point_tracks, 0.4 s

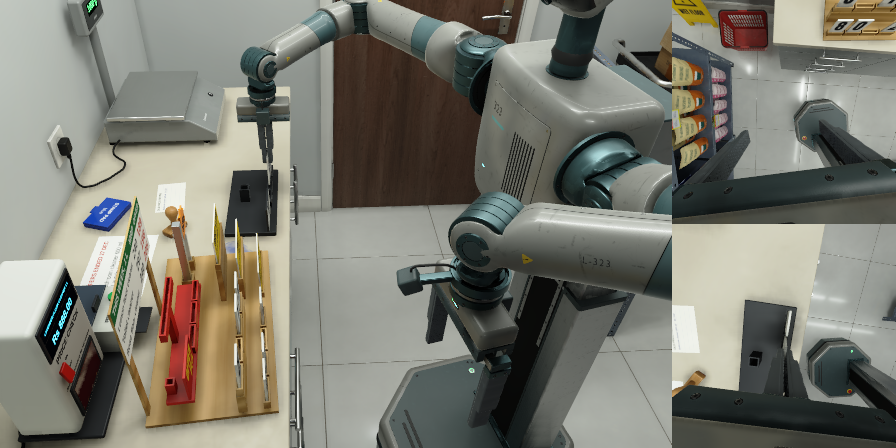R -181 -178 1485, -1 77 64, 100 -3 5, 3. L 164 206 771, -1 76 64, -27 -62 73, 128. Base. Camera 937, 1 -77 -64
0: (263.2, 115.9, 1.407)
1: (262.3, 156.2, 1.484)
2: (271.0, 156.0, 1.485)
10: (468.3, 315.4, 0.694)
11: (432.6, 331.7, 0.825)
12: (479.0, 420.0, 0.717)
base: (0.000, 0.000, 0.000)

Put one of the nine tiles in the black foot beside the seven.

0: (263.5, 120.3, 1.415)
1: (263.2, 160.2, 1.492)
2: (270.7, 160.0, 1.493)
10: (468.4, 315.3, 0.694)
11: (432.6, 331.6, 0.825)
12: (479.0, 419.9, 0.717)
